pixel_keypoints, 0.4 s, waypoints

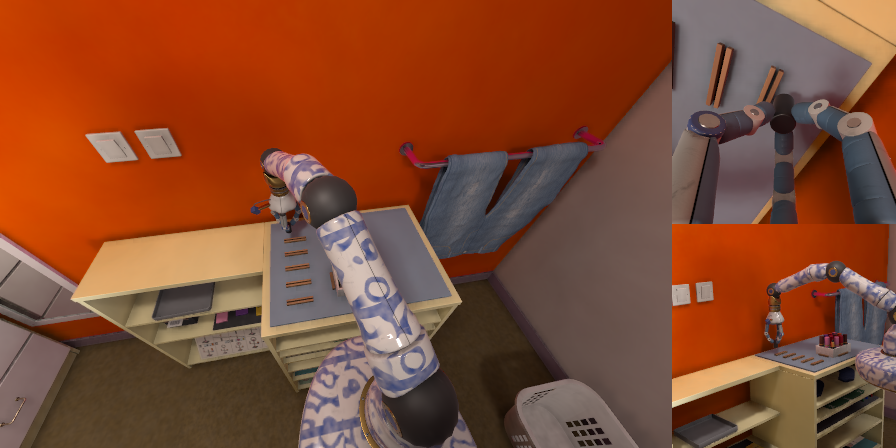R -169 0 862, 0 68 74, -7 -73 68, 17, tips 0 -17 146, 14 8 146, -14 8 146. Base. Camera 1551, 0 -68 -73

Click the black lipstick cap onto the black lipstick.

R461468398466513413465506403t500511495i487492493m513492493 B500500500
